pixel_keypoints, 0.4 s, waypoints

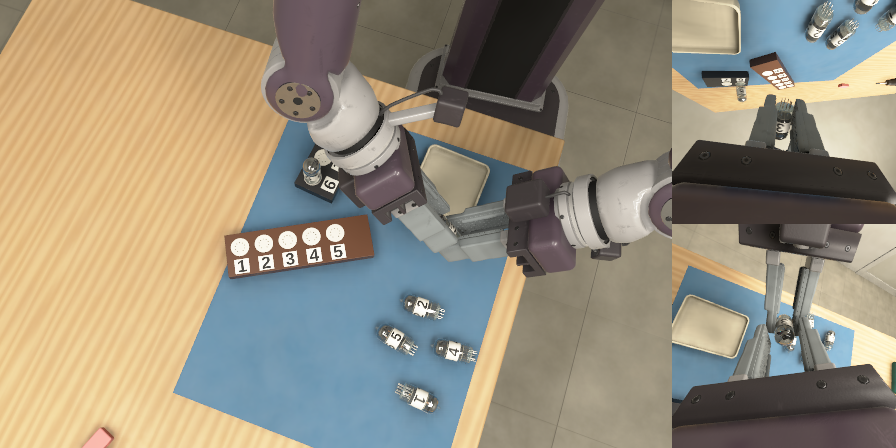R 105 -1 642, 59 56 59, 4 71 -71, 36. L 126 15 657, -78 18 60, -22 82 -53, 21. Camera 756, -1 -28 -96

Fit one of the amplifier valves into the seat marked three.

R536390500598487481601506520 L727487500614539502618499498
